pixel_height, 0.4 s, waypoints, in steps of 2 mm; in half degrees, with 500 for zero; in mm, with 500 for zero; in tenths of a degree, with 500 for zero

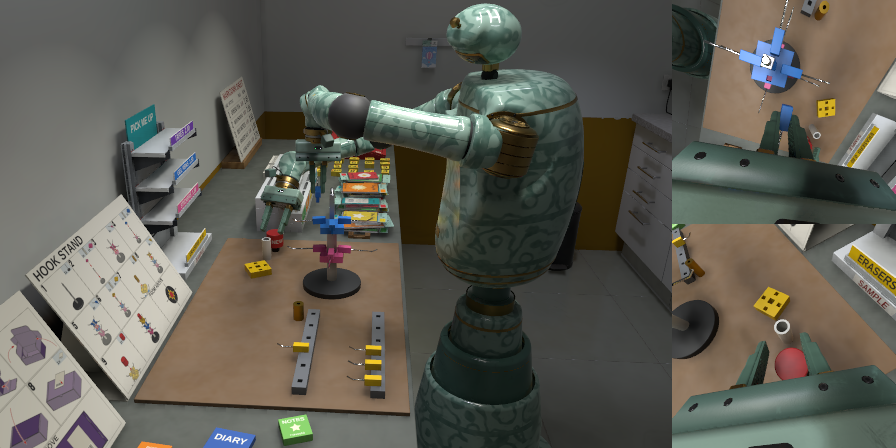R -178 661 1570, -26 71 -66, -93 0 38, 45. L -44 496 1441, -1 99 -11, -100 -2 -7, 13. Base. Camera 1549, 0 38 92, 100 0 0

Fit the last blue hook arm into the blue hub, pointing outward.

R271227444 L332195514482511499487 B500500500
